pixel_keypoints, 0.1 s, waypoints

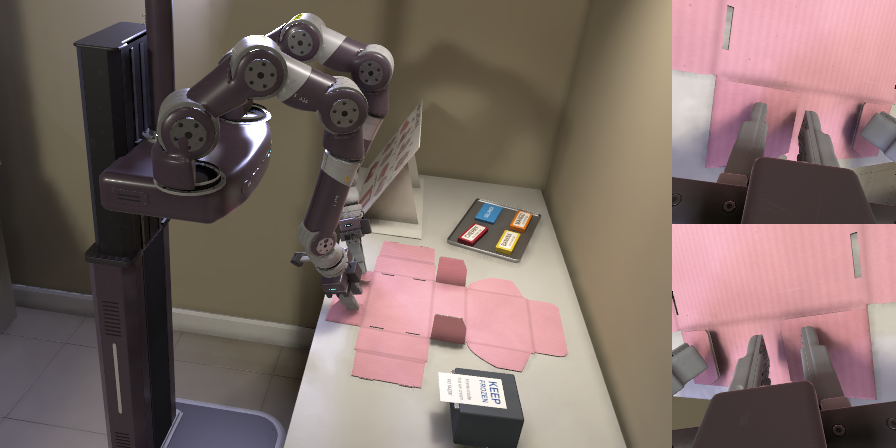R 39 164 1493, 35 62 70, -19 78 -60, 30. L 56 107 1603, 20 98 0, -12 3 -99, 29. Base. Camera 1667, 8 -88 -46

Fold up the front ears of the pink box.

R498563501518593503513625500 L512492501521567499523564503 B500501500
